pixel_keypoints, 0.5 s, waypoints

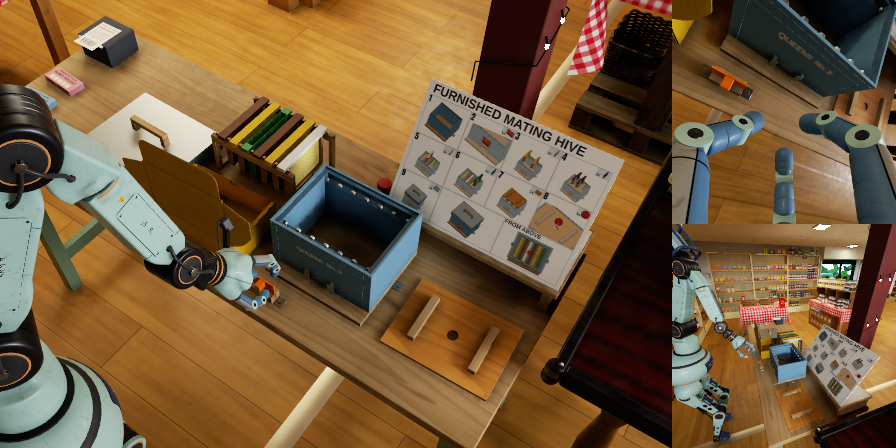R -141 108 1323, 47 19 86, 79 35 -51, 36, tips 0 -29 147, 21 12 147, -21 12 147. Base. Camera 1284, 0 -63 -78

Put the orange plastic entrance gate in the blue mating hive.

R391595540415593536432603544t500505500i499499500m501499500
